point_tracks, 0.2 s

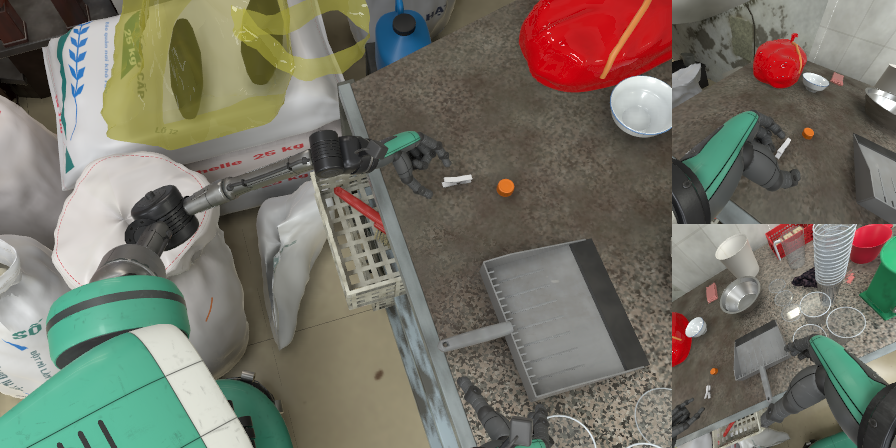R 218 231 937, -4 -48 87, 88 40 26, 96, tips 15 -12 123, 21 106 124, 4 106 125, -13 107 122, -28 104 102. L 179 -85 1286, 69 59 42, -50 81 -31, 36, tips 15 -13 125, 15 -83 125, 6 -44 74, -10 -40 66, -22 -39 59. Camera 2001, -5 -38 -92
0: (526.7, 471.4, 0.832)
1: (464.9, 384.1, 0.922)
2: (537.6, 413.9, 0.952)
3: (0.015, -0.012, 0.123)
4: (0.021, 0.106, 0.124)
5: (0.004, 0.106, 0.125)
6: (-0.013, 0.107, 0.122)
7: (-0.028, 0.104, 0.102)
10: (390.6, 132.8, 1.236)
11: (427.4, 188.2, 1.277)
12: (441.7, 163.8, 1.294)
13: (0.015, -0.013, 0.125)
14: (0.015, -0.083, 0.125)
15: (0.006, -0.044, 0.074)
16: (-0.010, -0.040, 0.066)
17: (-0.022, -0.039, 0.059)

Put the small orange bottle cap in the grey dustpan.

0: (526.8, 471.4, 0.832)
1: (464.9, 384.1, 0.922)
2: (537.6, 413.8, 0.952)
10: (422.9, 115.8, 1.243)
11: (451.0, 177.1, 1.280)
12: (470.5, 154.6, 1.295)
13: (0.015, -0.010, 0.125)
14: (0.014, -0.084, 0.125)
15: (0.006, -0.044, 0.075)
17: (-0.021, -0.039, 0.059)
